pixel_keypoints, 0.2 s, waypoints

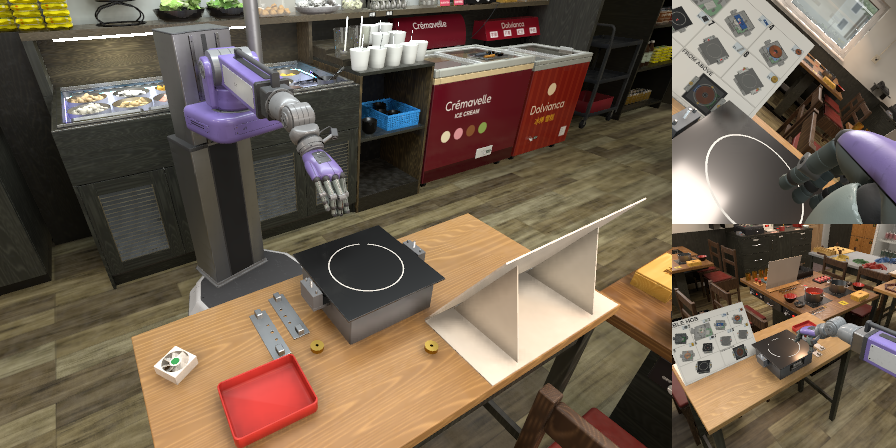R -2 -46 969, 11 92 37, 50 28 -82, 72, tips 15 3 122, 21 91 123, 4 89 123, -12 91 119, -28 91 103. Base. Camera 668, 0 -84 -54

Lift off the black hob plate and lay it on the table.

R490404517493475493508479504t500510500i500489501m500489500r500489500l500492503 B500500500
